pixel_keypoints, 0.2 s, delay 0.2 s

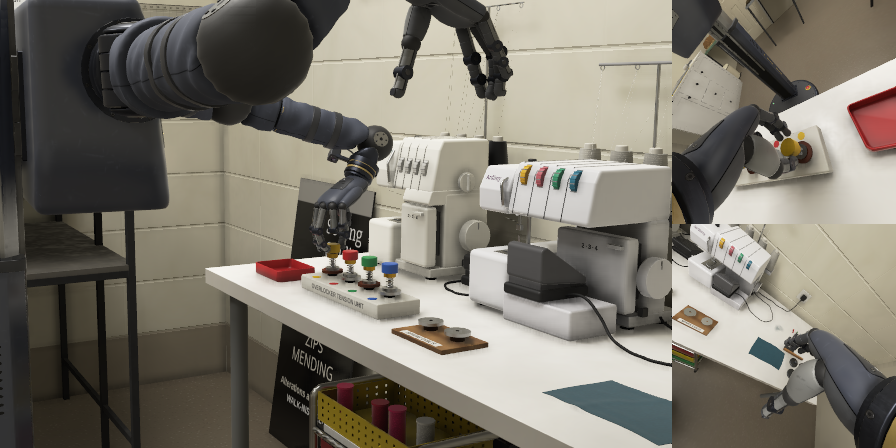R 124 -158 1025, -1 99 15, 91 -6 42, 96, tips 15 -12 123, 21 106 124, 4 106 125, -13 107 122, -28 104 102. L -7 39 1752, 0 99 13, 72 -9 68, 33, tips 15 -22 125, 24 -71 125, 6 -71 125, -10 -40 66, -22 -39 60. Base. Camera 1134, 1 -99 -15

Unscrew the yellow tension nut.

R608142500 L495438500506526496484528507t500499500i500500500m500501500l500500500 B500500500
